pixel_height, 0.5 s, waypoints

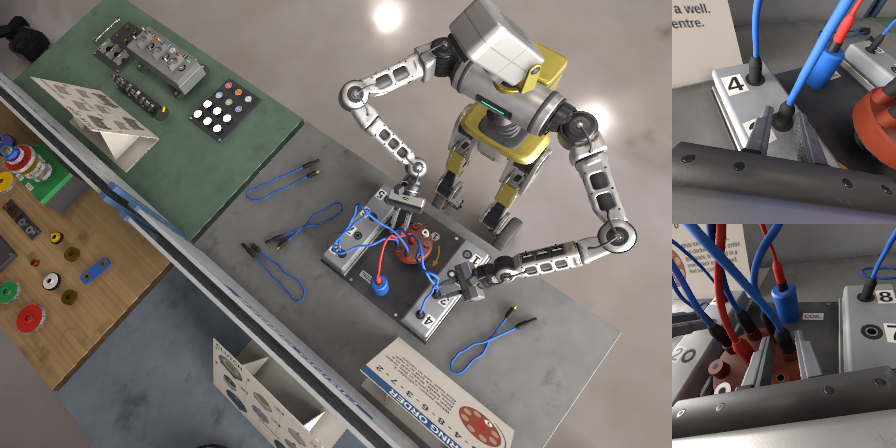R -27 1403 505, -33 44 -83, -93 0 37, 27. L 95 1446 312, -86 48 -18, -20 0 98, 27. Base. Camera 1539, -15 92 35, 99 16 0

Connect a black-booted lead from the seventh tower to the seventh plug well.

R397217146519528489503 L451284116500506505529 B500500500
